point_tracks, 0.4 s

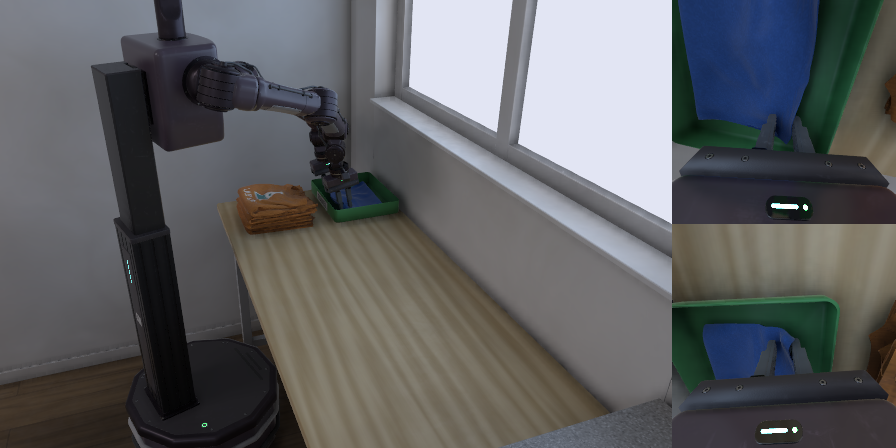R 33 -67 2025, 17 85 50, -92 31 -23, 21. L -19 -136 2163, 17 85 50, -92 32 -23, 22. Base. Camera 892, -1 -89 -45
0: (338.9, 173.1, 1.965)
1: (349.9, 202.0, 2.030)
2: (339.0, 205.6, 2.020)
10: (324.1, 157.5, 2.104)
11: (324.7, 188.3, 2.159)
12: (335.1, 184.9, 2.168)
base: (0.000, 0.000, 0.000)

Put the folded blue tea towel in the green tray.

0: (338.2, 170.2, 1.960)
1: (346.2, 200.6, 2.023)
2: (335.2, 203.2, 2.011)
10: (323.6, 154.7, 2.097)
11: (321.1, 185.9, 2.148)
12: (331.7, 183.5, 2.160)
